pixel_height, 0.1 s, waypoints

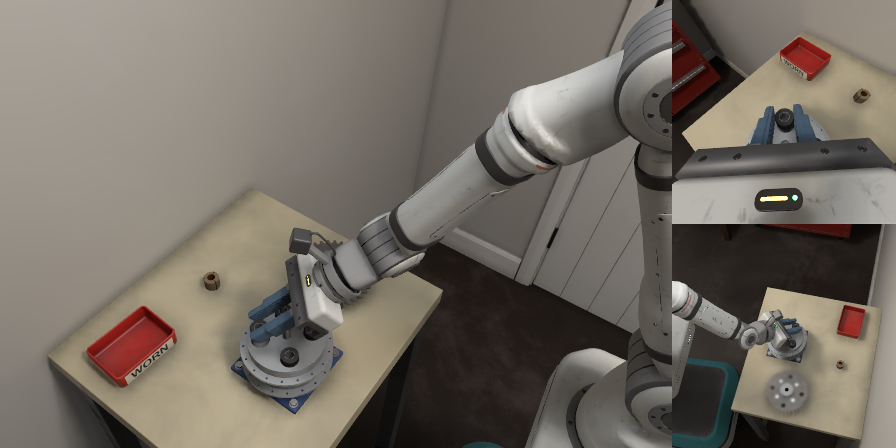R -83 680 453, -77 62 -14, -18 0 98, 24. Camera 792, 3 72 69, 100 -4 0

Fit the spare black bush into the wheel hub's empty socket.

R259327102499501500477
